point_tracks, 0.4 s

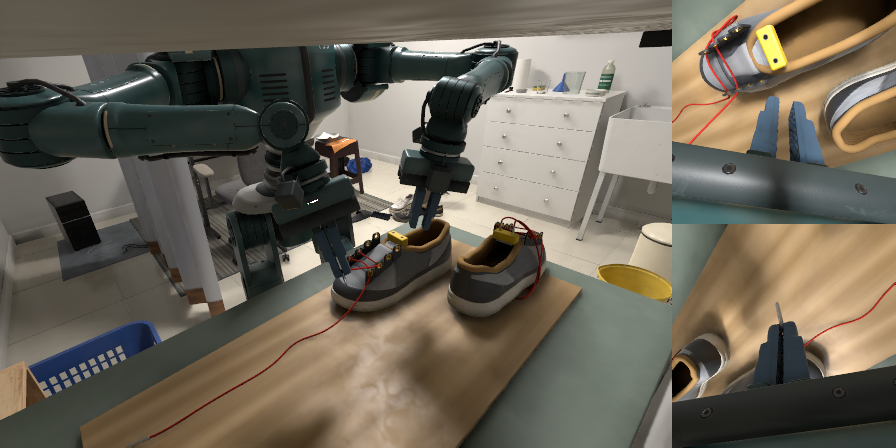R 6 62 493, 35 90 24, -93 36 2, 2. L 151 -5 612, -13 86 49, 99 14 1, 12. Base. Camera 447, -6 -89 -45
0: (308.3, 188.7, 0.464)
1: (346.4, 263.0, 0.492)
2: (332.0, 268.5, 0.493)
10: (437.5, 156.3, 0.553)
11: (427.7, 221.4, 0.613)
12: (410.3, 218.9, 0.612)
base: (0.000, 0.000, 0.000)

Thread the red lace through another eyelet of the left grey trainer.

0: (302.5, 185.1, 0.428)
1: (332.7, 271.5, 0.451)
2: (318.5, 273.8, 0.456)
10: (425.9, 145.1, 0.578)
11: (419.1, 211.6, 0.626)
12: (404.2, 205.7, 0.643)
